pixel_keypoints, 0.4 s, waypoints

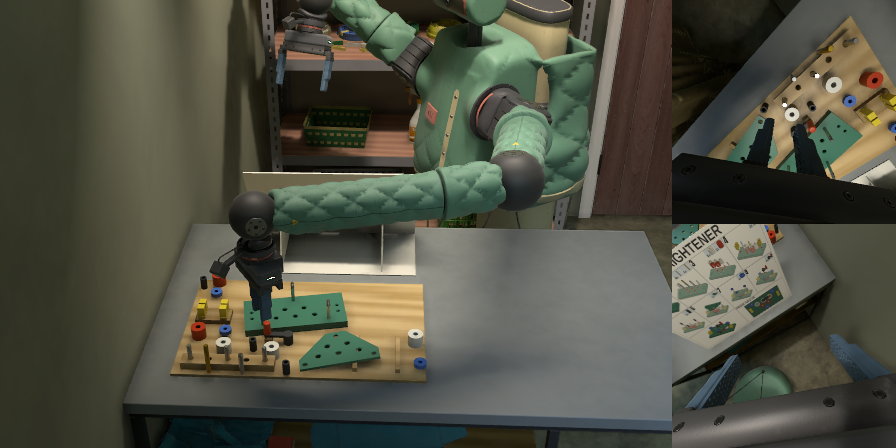R -84 -347 2091, -16 98 14, -91 -20 35, 110. L -141 161 1615, 2 85 53, -49 -45 74, 25. Base. Camera 1140, -2 -85 -53

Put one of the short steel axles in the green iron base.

R472215500 L424611534423674532432694532 B500500500
